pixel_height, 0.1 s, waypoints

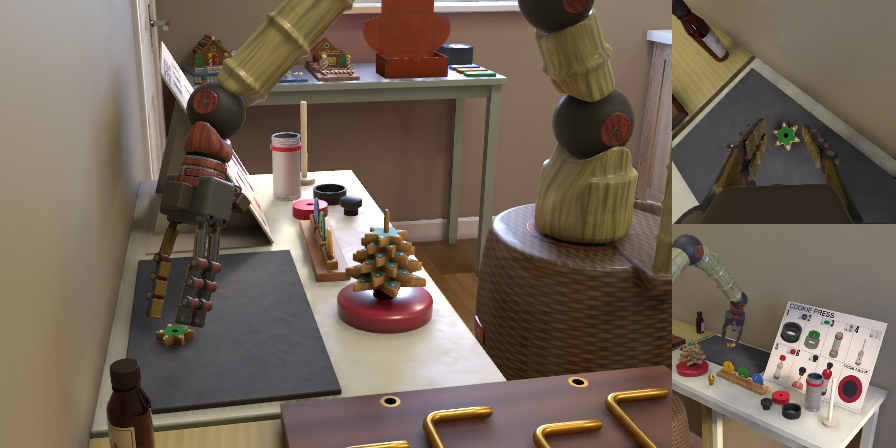R -219 458 938, -19 87 -46, -81 12 57, 58. Camera 512, 0 34 94, 100 0 0

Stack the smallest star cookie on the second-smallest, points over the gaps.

R173314044
